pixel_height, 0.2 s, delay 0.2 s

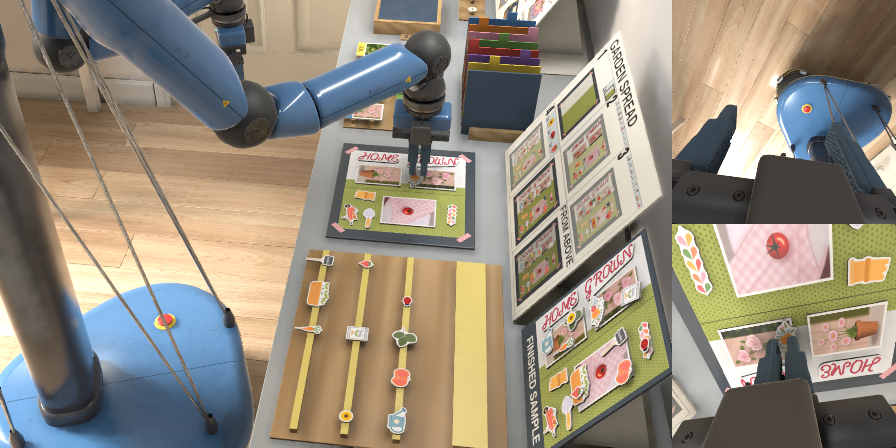R 144 919 1172, 0 100 0, -99 0 12, 8. L -205 915 1457, 0 100 0, 23 0 -97, 94. Base. Camera 953, 0 67 74, 100 0 0

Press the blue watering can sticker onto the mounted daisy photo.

R416187051500500500529 L233075038 B500500500
